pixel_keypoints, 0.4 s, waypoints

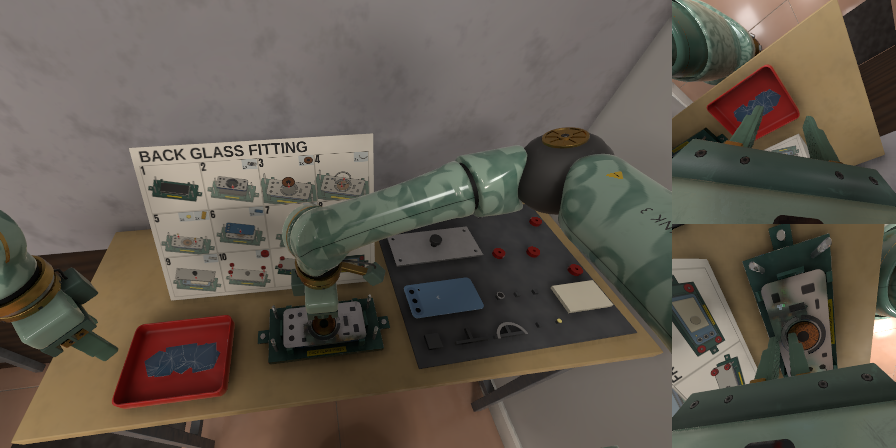R -25 154 535, 0 66 75, 10 74 -66, 14. L -347 162 415, 0 67 74, -79 -46 41, 56. Base. Head -7 49. Camera 547, 0 -66 -75

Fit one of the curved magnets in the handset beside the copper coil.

R483569493485608494486634494 B500500500
